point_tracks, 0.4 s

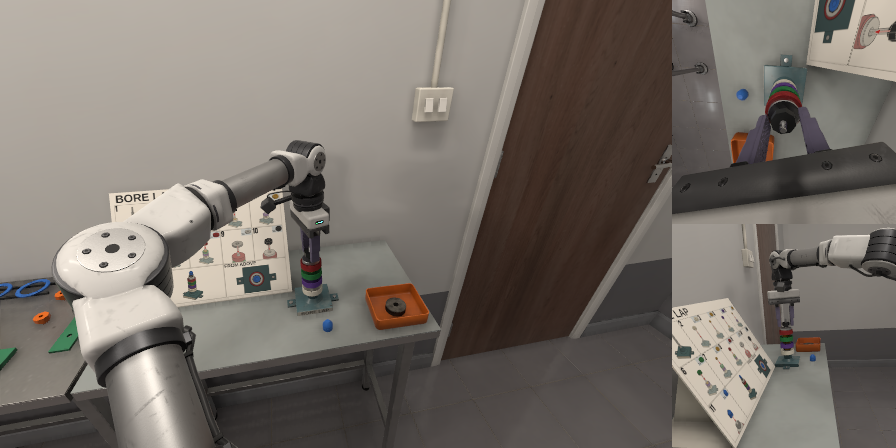R -60 65 676, 0 87 49, -47 -43 77, 37. Base. Camera 552, 0 -87 -50
0: (307.2, 204.8, 0.617)
1: (314.7, 256.9, 0.654)
2: (304.9, 244.7, 0.698)
base: (0.000, 0.000, 0.000)

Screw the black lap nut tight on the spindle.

0: (307.1, 204.7, 0.617)
1: (311.3, 252.7, 0.668)
2: (307.9, 248.4, 0.684)
